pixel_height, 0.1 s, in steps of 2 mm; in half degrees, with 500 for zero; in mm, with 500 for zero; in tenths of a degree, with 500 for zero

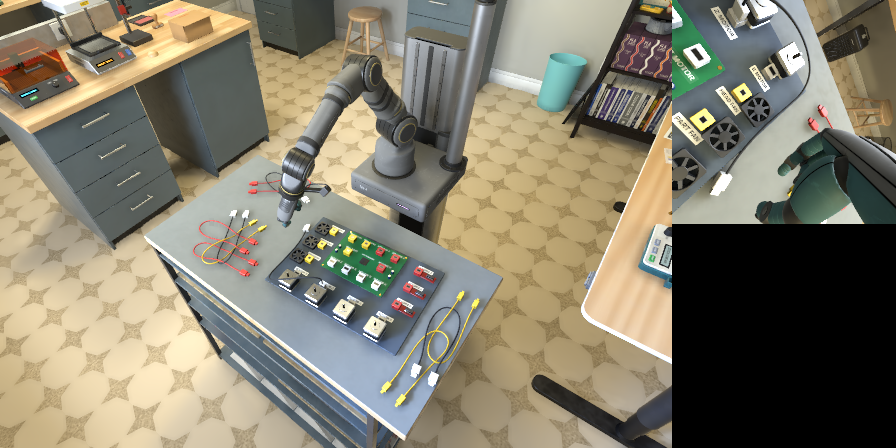R -159 802 784, 7 80 59, -60 51 -62, 20, tips 13 17 104, 13 62 105, 6 37 62. Base. Camera 1758, -4 73 68, 100 5 0

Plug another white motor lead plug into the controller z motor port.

R293216477507521507499t500500500i501500500m500500499 B500500500
